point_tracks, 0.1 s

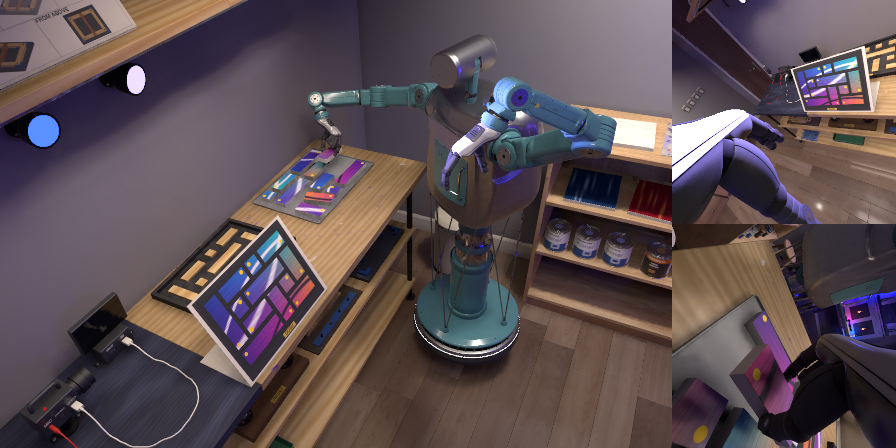R -28 -311 2288, -18 94 30, 81 31 -50, 28, tips 15 18 124, 15 77 125, 6 45 62. L 318 -119 1314, 9 78 62, 90 -32 28, 96, tips 15 12 123, 21 -106 124, 4 -106 125. Base. Camera 1271, -9 -77 -63
0: (333.5, 122.8, 2.253)
1: (324.1, 149.2, 2.300)
2: (333.1, 151.9, 2.276)
3: (0.015, 0.018, 0.124)
4: (0.015, 0.077, 0.125)
5: (0.006, 0.045, 0.062)
10: (467.2, 132.0, 1.239)
11: (483.4, 168.0, 1.330)
12: (444.0, 182.1, 1.298)
13: (0.015, 0.012, 0.123)
14: (0.021, -0.106, 0.124)
15: (0.004, -0.106, 0.125)
base: (0.000, 0.000, 0.000)

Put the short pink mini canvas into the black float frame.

0: (333.5, 122.8, 2.253)
1: (325.5, 149.6, 2.296)
2: (331.7, 151.5, 2.280)
3: (0.016, 0.033, 0.121)
4: (0.017, 0.060, 0.123)
10: (467.2, 132.1, 1.239)
11: (483.4, 168.1, 1.330)
12: (444.0, 182.2, 1.298)
base: (0.006, 0.002, 0.028)
